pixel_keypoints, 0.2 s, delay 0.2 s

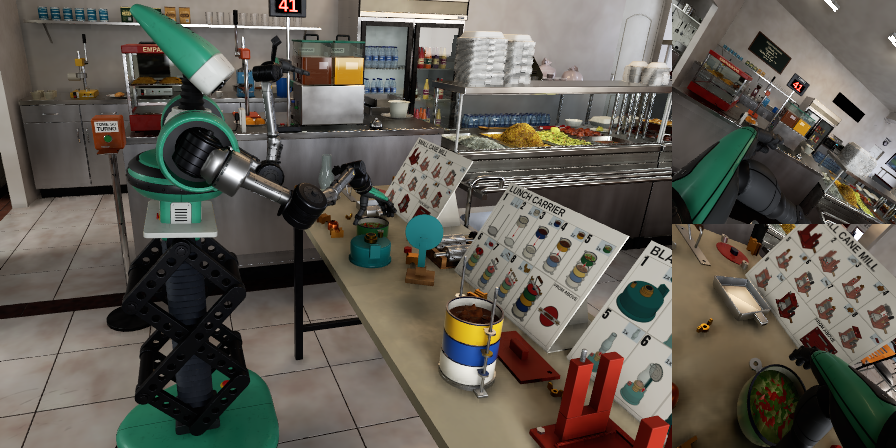R 120 -15 1725, -1 94 35, 75 -22 62, 96, tips 15 -26 115, 21 120 115, 4 121 117, -12 121 113, -28 118 92. L -138 -551 1789, 75 -5 66, 60 48 -64, 96, tips 15 12 123, 21 -106 124, 4 -106 125, -13 -107 122, -28 -104 102. Base. Camera 646, 2 -94 -35

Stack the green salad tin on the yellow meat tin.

R535450504522505504546494504t500505503i500491506m500491506r500491506l500492507 L432259500 B500500500
